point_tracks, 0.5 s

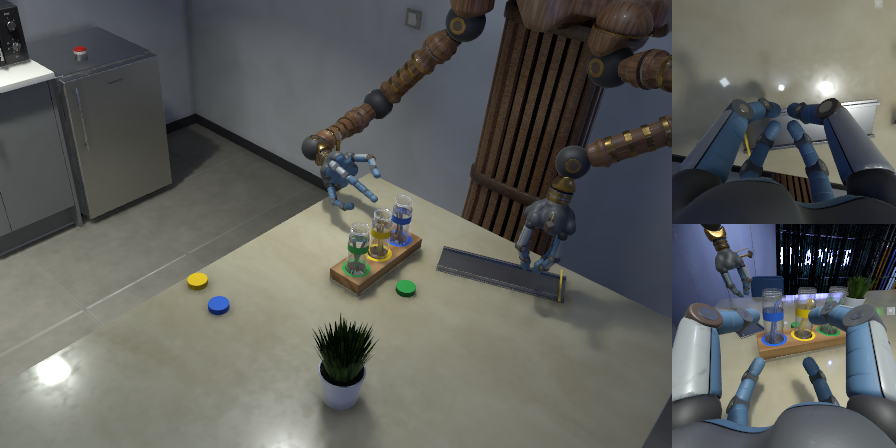R 78 -102 1855, 53 52 -67, -64 76 8, 97, tips 0 -58 179, 59 0 179, 0 58 179, -59 -1 179. L 512 102 1641, -23 89 39, -90 -4 -44, 21, tips 0 20 179, 20 0 179, 0 -20 179, -20 0 179. Base. Camera 1123, 6 -81 -58
0: (339.7, 169.8, 1.936)
1: (374.4, 173.2, 1.851)
2: (348.7, 203.8, 1.860)
3: (0.000, -0.058, 0.179)
4: (0.059, 0.000, 0.179)
5: (0.000, 0.058, 0.179)
6: (-0.059, -0.001, 0.179)
10: (548.1, 221.2, 1.594)
11: (525.6, 262.3, 1.632)
12: (537.6, 262.4, 1.650)
13: (0.000, 0.020, 0.179)
14: (0.020, 0.000, 0.179)
15: (0.000, -0.020, 0.179)
16: (-0.020, 0.000, 0.179)
base: (0.000, 0.000, 0.000)

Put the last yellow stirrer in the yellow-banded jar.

0: (339.7, 169.8, 1.936)
1: (374.5, 173.1, 1.851)
2: (348.8, 203.8, 1.860)
3: (0.000, -0.059, 0.178)
4: (0.059, 0.000, 0.178)
5: (0.000, 0.059, 0.179)
6: (-0.059, 0.000, 0.179)
10: (574.1, 239.3, 1.621)
11: (555.3, 276.9, 1.681)
12: (567.0, 273.4, 1.697)
14: (0.020, 0.000, 0.178)
15: (0.000, -0.021, 0.178)
16: (-0.021, 0.000, 0.178)
